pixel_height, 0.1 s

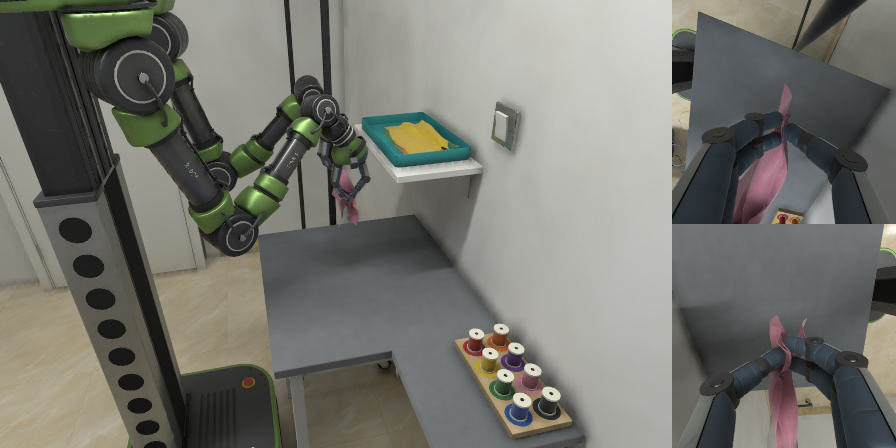R 22 515 1059, 0 100 -1, -98 0 -20, 0, tips 0 -7 143, 12 9 145, -12 9 146. L -18 515 1255, 0 100 1, 90 0 45, 0, tips 0 8 144, 12 -9 146, -12 -8 146. Base. Camera 777, -2 50 87, 100 3 0

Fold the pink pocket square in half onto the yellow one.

R349181294t500505498i500497499m500495498 L334154294500500500500t500493497i500506498m500506498 B500500500
